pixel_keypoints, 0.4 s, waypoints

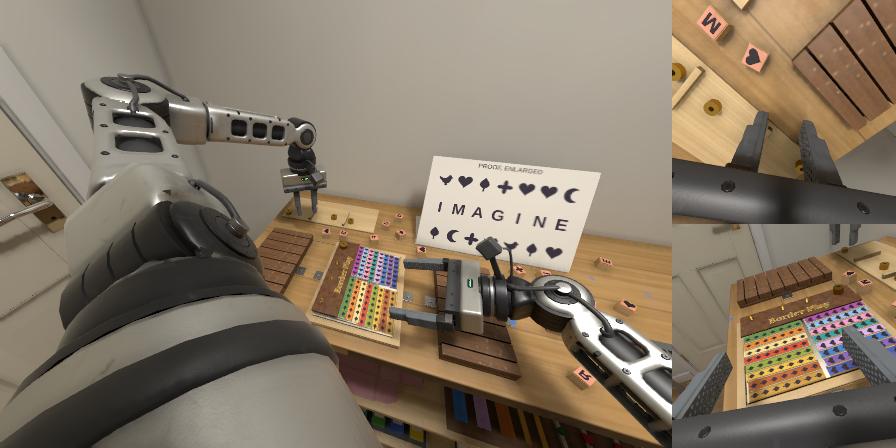R 127 116 418, -85 3 52, 42 -56 72, 110. L -83 -42 641, 0 79 61, -96 17 -22, 32. Base. Head 57 38. Camera 435, 0 -79 -62

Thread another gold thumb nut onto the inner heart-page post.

L456413549453474532468465555 B500500500
